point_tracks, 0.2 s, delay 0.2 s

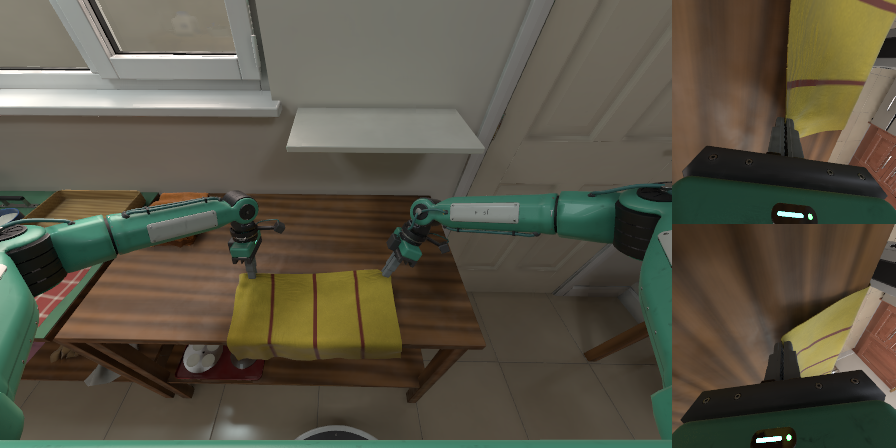R 146 136 750, -42 80 44, 2 49 -87, 2. L -238 141 749, 0 88 47, -1 47 -88, 2. Base. Head 0 45. Camera 681, 0 -70 -71
0: (408.6, 238.3, 0.698)
1: (385.1, 268.1, 0.760)
2: (386.6, 273.1, 0.741)
10: (244.7, 236.4, 0.692)
11: (250.4, 274.8, 0.740)
12: (252.7, 269.9, 0.759)
base: (0.000, 0.000, 0.000)
head: (-0.001, 0.785)

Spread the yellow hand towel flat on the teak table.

0: (404.4, 229.4, 0.737)
1: (383.2, 259.3, 0.798)
2: (384.3, 263.3, 0.780)
10: (249.8, 227.6, 0.732)
11: (254.9, 264.7, 0.779)
12: (256.8, 260.7, 0.797)
